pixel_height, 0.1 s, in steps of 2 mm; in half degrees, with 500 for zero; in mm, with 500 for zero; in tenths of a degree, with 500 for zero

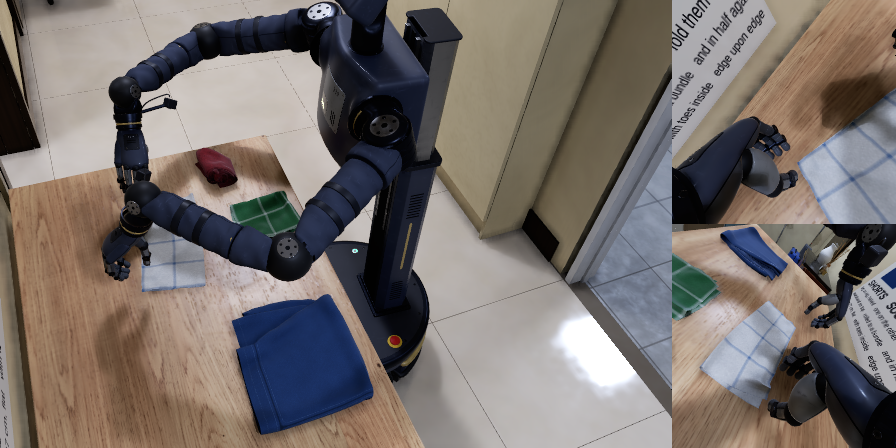R -404 1154 1155, -5 100 -1, 25 0 -97, 46, tips 16 16 124, 21 77 125, 4 77 125, -12 78 121, -28 80 109. L -372 1160 906, 26 97 3, 96 -26 12, 31, tips 15 -24 124, 21 -70 125, 4 -70 125, -12 -70 122, -27 -72 110. Base. Camera 2046, 5 74 67, 100 -6 0

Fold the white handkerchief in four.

R142181446500500500501t500500501i500500500m500499500r500500500l500500500 L135262444500500500499t500501500i500500500m501500500r500500500l500500500 B500500500
